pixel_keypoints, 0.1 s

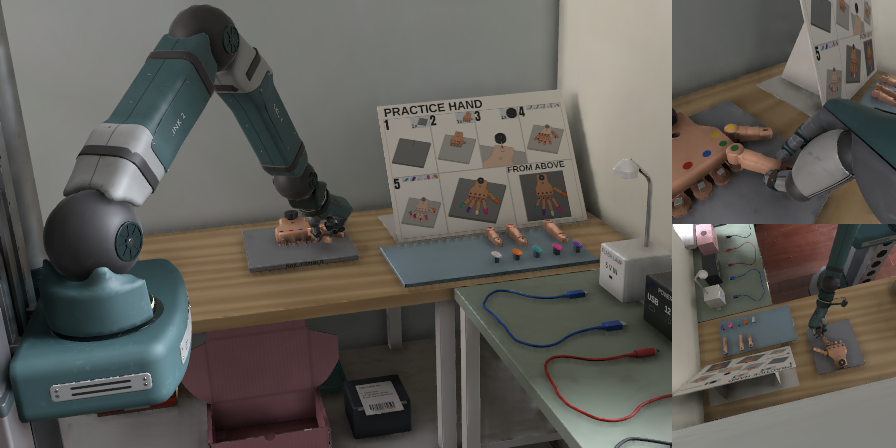R -24 22 1633, -21 66 72, 87 -21 45, 3, tips 15 35 124, 16 62 125, 6 45 63. Base. Camera 591, -6 -94 -32

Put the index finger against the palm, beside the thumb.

R500457500483519501491517500t501513496i502489497m500500500 B500500500
